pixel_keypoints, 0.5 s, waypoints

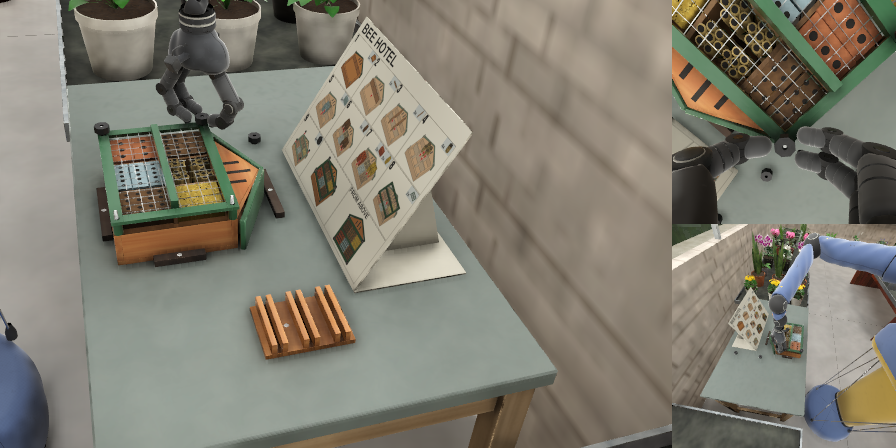R -241 -186 1328, -6 79 61, -87 -35 36, 27, tips 0 -26 158, 15 24 160, -15 24 160. Base. Camera 754, 7 -80 -60

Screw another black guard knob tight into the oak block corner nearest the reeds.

R364252501381340514352347487t500500500i500500500m500500500 B500501500
